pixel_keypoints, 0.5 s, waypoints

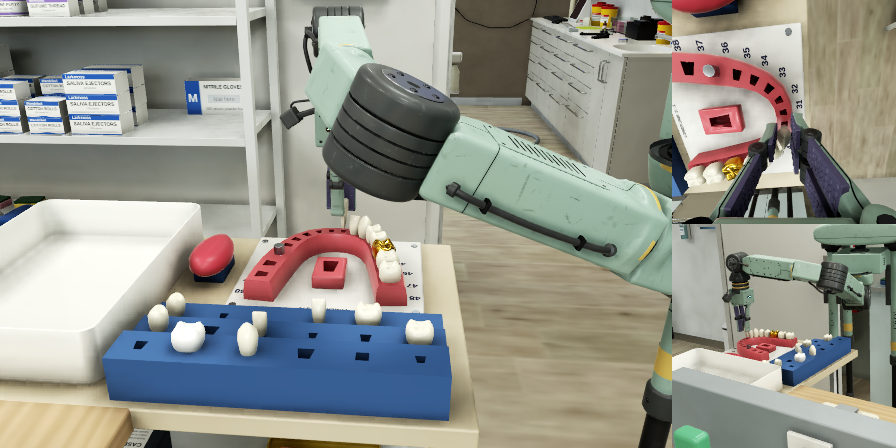R 5 -34 928, 1 93 38, 20 -37 91, 16. Base. Camera 402, -1 -92 -38

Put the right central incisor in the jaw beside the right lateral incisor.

R502363507500483511505473504 B500500500
